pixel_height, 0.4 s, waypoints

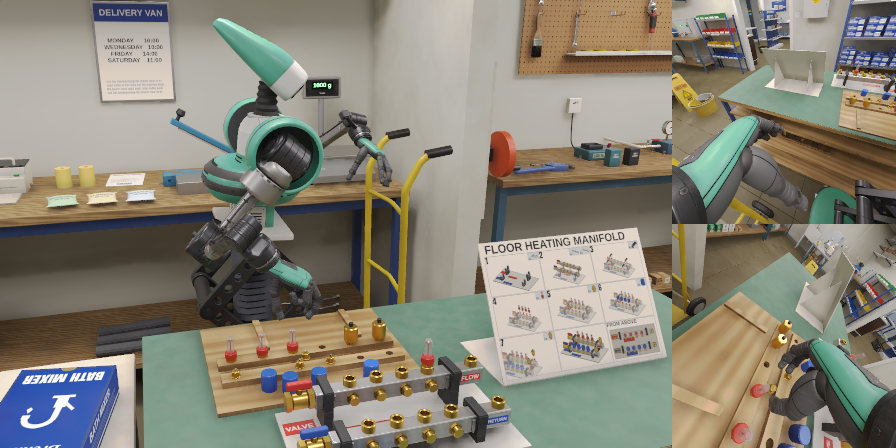R -85 604 1218, 0 100 -1, 97 0 25, 44, tips 15 18 125, 24 76 125, 6 77 126, -10 40 66, -21 39 60. L 97 461 1846, -25 84 -47, -86 3 52, 96, tips 15 12 123, 21 -106 124, 4 -106 125, -13 -107 122, -28 -104 102. Base. Camera 724, 0 31 95, 100 -1 0

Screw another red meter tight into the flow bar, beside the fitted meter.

R291312117502494500501t500500500i500500500m500500500r500500500l500500500 L365178263 B500500500
